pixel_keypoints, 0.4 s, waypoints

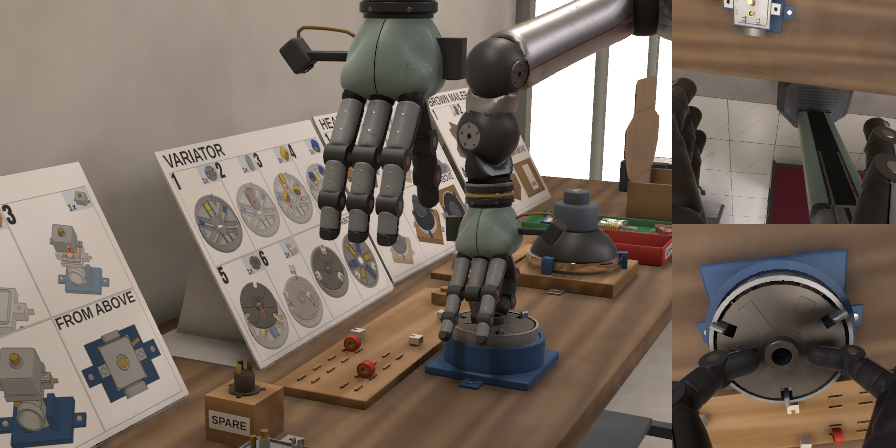R 196 121 1312, 5 99 14, -49 14 -86, 34, tips 0 -27 129, 23 94 136, 0 25 131, -23 96 135. L 48 -16 835, 0 98 21, 42 -19 89, 126, tips 0 76 145, 23 -74 147, 0 -74 147, -23 -74 147. Base. Camera 1309, 0 -98 -21

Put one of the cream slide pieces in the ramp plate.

R629465506640601505624612508t500501499i500508494m500500500r500506495 L560242500590448500522495501 B500500500
